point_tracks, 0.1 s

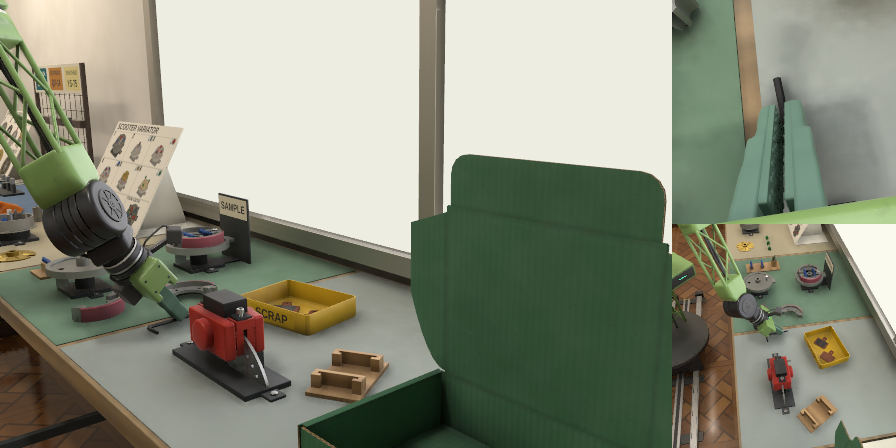R -251 154 1147, 46 67 58, 69 14 -71, 5. Base. Camera 395, -2 -98 -21
0: (137.2, 270.5, 1.077)
1: (178.6, 314.6, 1.156)
2: (186.7, 318.1, 1.139)
base: (0.000, 0.000, 0.000)

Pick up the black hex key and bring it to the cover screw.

0: (137.0, 261.1, 1.073)
1: (179.3, 306.7, 1.149)
2: (186.1, 309.1, 1.135)
